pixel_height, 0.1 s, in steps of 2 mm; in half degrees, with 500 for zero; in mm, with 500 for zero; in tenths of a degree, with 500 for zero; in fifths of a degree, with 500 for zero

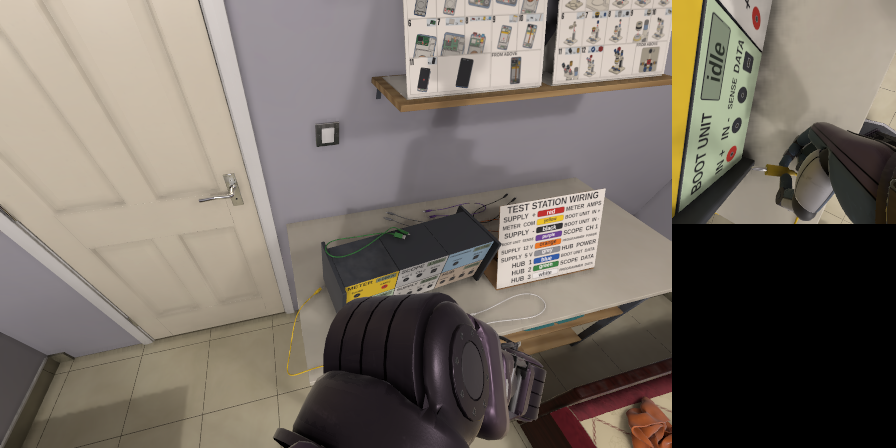R 70 799 348, -89 38 25, 42 91 8, 0, tips 8 29 89, 16 44 91, 6 38 52, -8 37 47, -18 35 43. Base. Head -65 44. Camera 1645, 0 70 71, 100 0 0

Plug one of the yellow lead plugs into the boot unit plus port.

R358331420500501500501t507518491i504483485r500499500l501499501 B500500500
